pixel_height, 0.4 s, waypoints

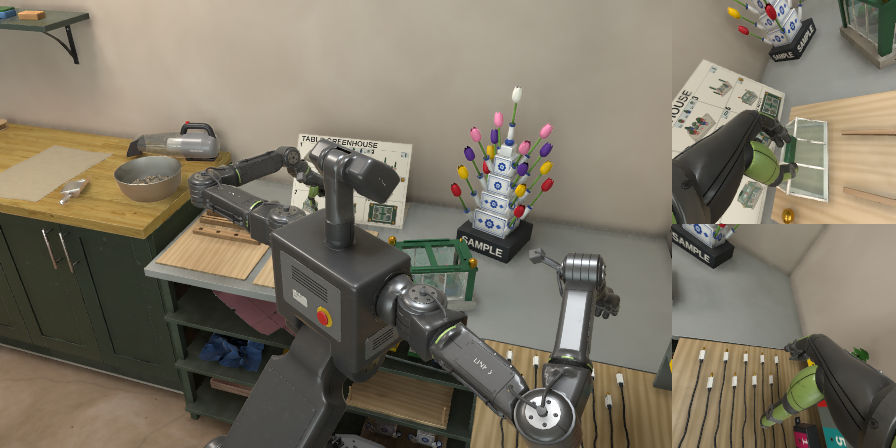R 513 810 899, 0 100 0, 74 0 67, 96, tips 15 -12 123, 21 106 124, 4 106 125, -13 107 122, -28 104 102. L -54 930 1598, 1 100 1, -96 1 -29, 31, tips 15 -23 125, 24 -70 125, 7 -70 126, -10 -41 66, -21 -39 60. Base. Camera 1065, -1 53 85, 100 1 0

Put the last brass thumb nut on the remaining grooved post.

R579320255500500500500t500500500 L296210092500466500499t500500500i500500500r500500499l500500500
